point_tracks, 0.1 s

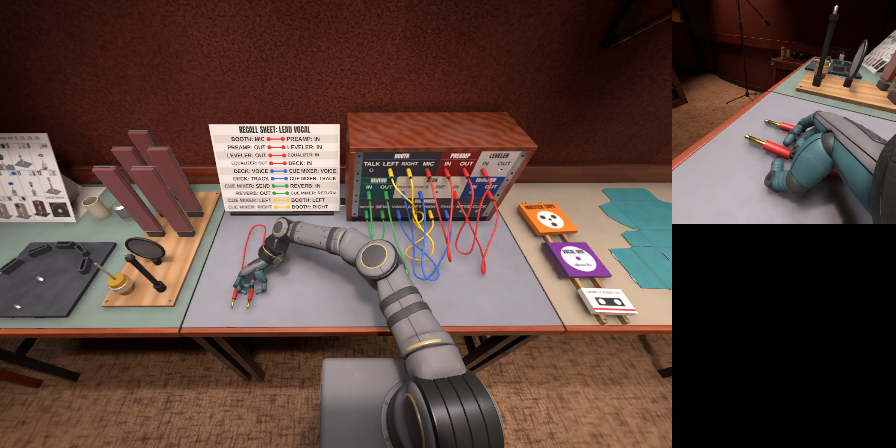R -244 206 766, 0 98 17, -100 0 0, 13, tips 14 21 90, 14 58 91, 5 37 62. Base. Head 0 49. Camera 710, 0 -66 -75
0: (248.3, 253.9, 0.745)
1: (256.5, 293.8, 0.766)
2: (245.0, 293.9, 0.766)
3: (0.014, 0.021, 0.090)
4: (0.014, 0.058, 0.091)
5: (0.005, 0.037, 0.062)
base: (0.000, 0.000, 0.000)
head: (-0.001, 0.851)

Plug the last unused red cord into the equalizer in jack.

0: (248.4, 254.5, 0.746)
1: (255.3, 294.3, 0.767)
2: (246.4, 294.4, 0.767)
3: (0.014, 0.027, 0.090)
4: (0.014, 0.053, 0.091)
